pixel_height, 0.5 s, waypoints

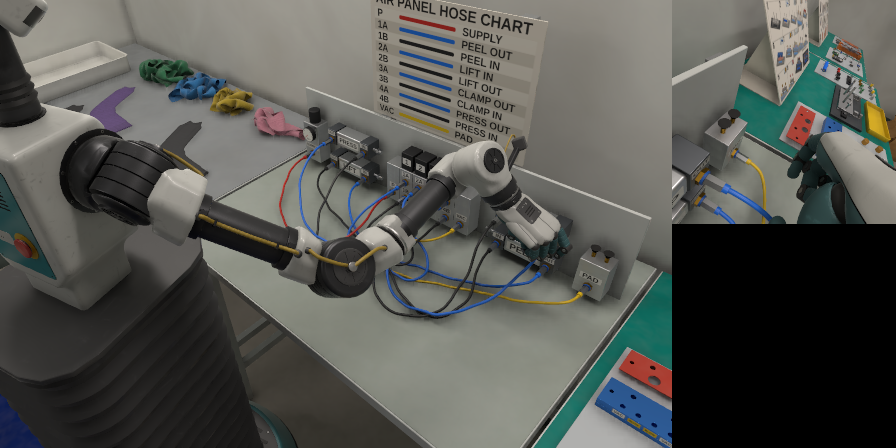R 332 702 754, 16 97 17, 73 0 -68, 24, tips 17 20 107, 16 75 108, 6 43 74, -10 41 65, -22 40 59. Base. Camera 854, -5 63 78, 100 7 0

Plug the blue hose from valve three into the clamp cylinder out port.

R516254196499532503501t500500500i500500500m500500499r500500501l500500500 B500500500
